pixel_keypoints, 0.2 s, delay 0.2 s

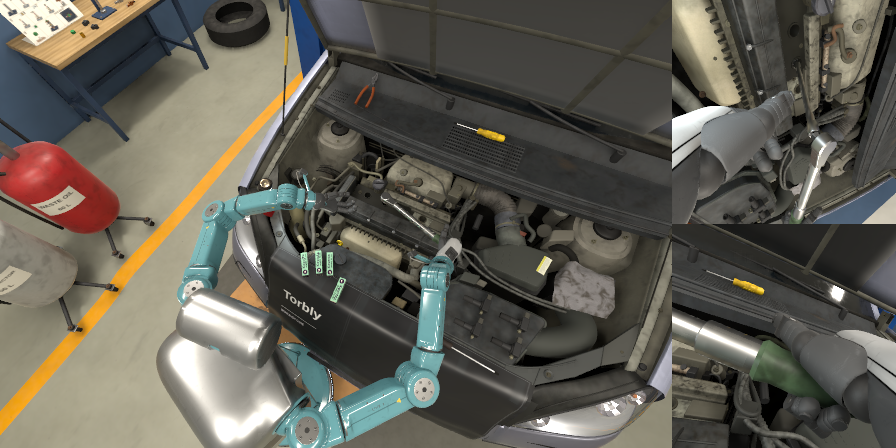R 361 78 1070, 7 2 100, 77 -64 -4, 0, tips 66 95 79, 21 32 70, 5 33 60. L 61 -84 1061, 94 -11 -32, -34 -38 -86, 0, tips 64 -96 80, 23 -80 105, 5 -84 111. Base. Camera 2006, -7 -48 -88

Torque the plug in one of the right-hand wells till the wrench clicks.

R615535496602536496607530497t498501501i501503493m500506495 L484468499t500500500i500500500m500500500 B500500500
